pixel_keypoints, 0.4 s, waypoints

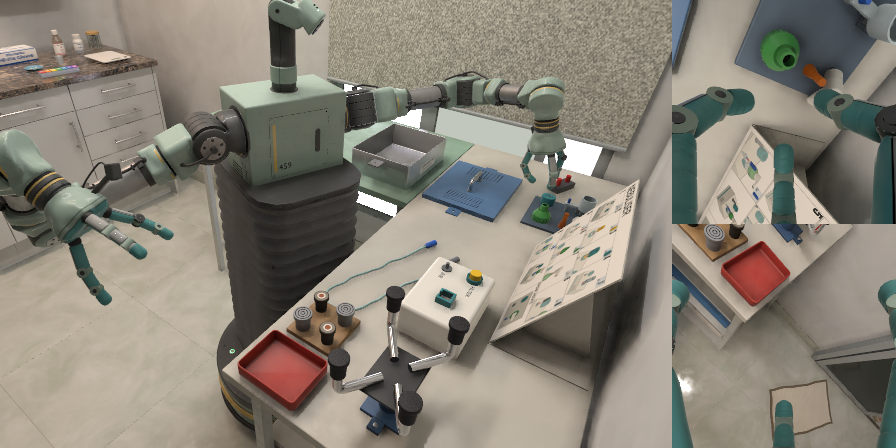R -322 59 685, 73 66 19, -24 51 -83, 142, tips 0 -82 147, 71 41 147, -71 41 147. L 592 -126 1195, 24 84 49, 88 -40 26, 52, tips 0 34 146, 29 -17 146, -29 -17 146. Base. Camera 705, 4 -82 -57

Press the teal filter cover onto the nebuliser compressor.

R239479500 L728359564725410575713423556t500500500i500499500m500500500 B500500500
